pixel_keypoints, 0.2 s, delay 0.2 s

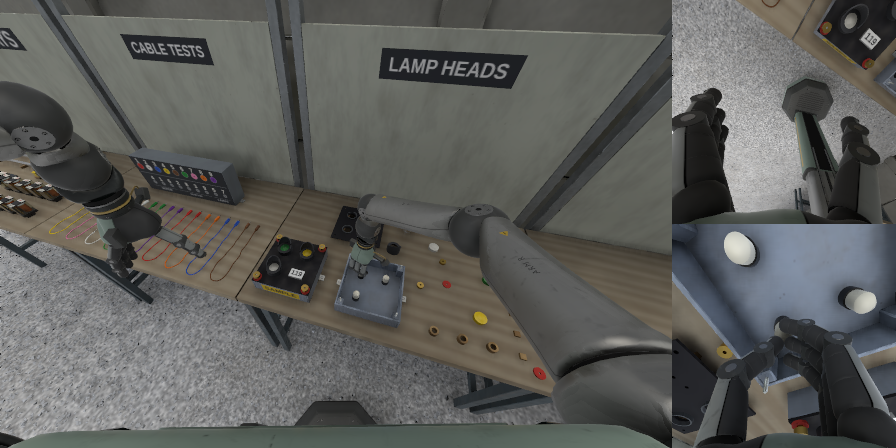R 98 169 857, 0 70 72, -59 58 -56, 0, tips 0 -10 146, 23 4 145, 0 8 146, -23 5 145. L -383 74 496, 0 69 72, 98 -13 13, 126, tips 0 76 145, 23 -74 147, 0 -74 147, -23 -74 147. Base. Camera 801, 0 -69 -72

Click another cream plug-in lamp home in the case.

R526544454526568463521578455t500500499i500501500m500506502r500500500 L292490503 B500500500
